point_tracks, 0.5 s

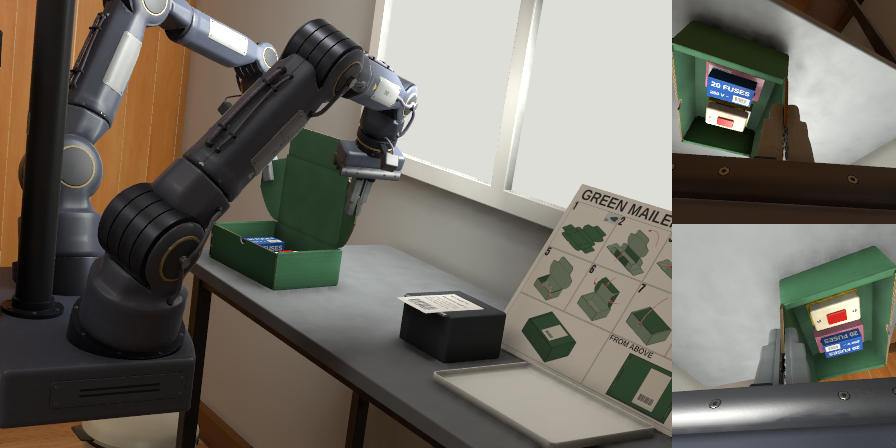R 31 -29 1915, -27 83 49, -92 -6 -39, 2. L -128 -95 2118, 13 99 -1, 60 -7 80, 2. Base. Camera 524, 13 -97 -21
0: (372.0, 147.6, 1.855)
1: (358.2, 206.7, 1.919)
2: (346.7, 205.8, 1.910)
10: (261.5, 113.0, 2.120)
11: (273.0, 173.9, 2.127)
12: (265.6, 174.3, 2.109)
base: (0.000, 0.000, 0.000)

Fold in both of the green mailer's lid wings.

0: (332.6, 140.8, 1.859)
1: (339.1, 204.3, 1.912)
2: (329.0, 201.8, 1.921)
10: (252.0, 115.3, 2.054)
11: (263.8, 175.2, 2.096)
12: (265.5, 177.1, 2.077)
